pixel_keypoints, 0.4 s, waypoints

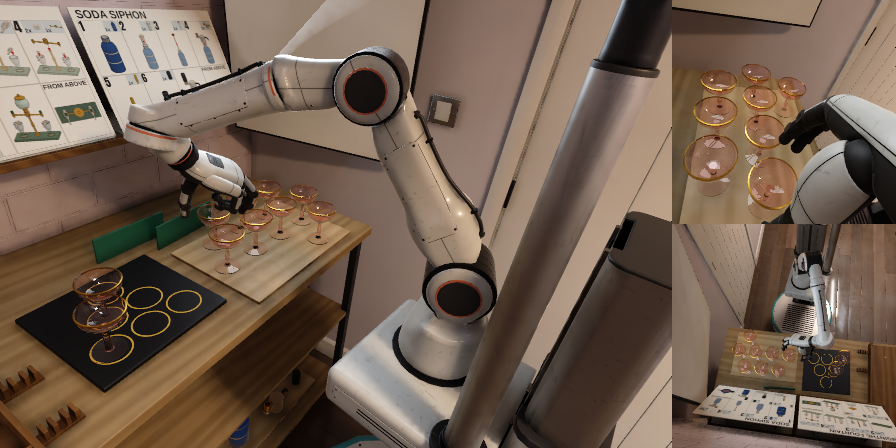R -295 -40 1008, -27 66 70, 87 -15 48, 112, tips 21 0 177, 34 134 179, 9 133 178, -14 57 94, -30 56 84. Base. Camera 699, 11 -86 -50

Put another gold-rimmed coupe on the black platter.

R424426620395474628447472603t500500500i500500500m500500500r500500500l500500500
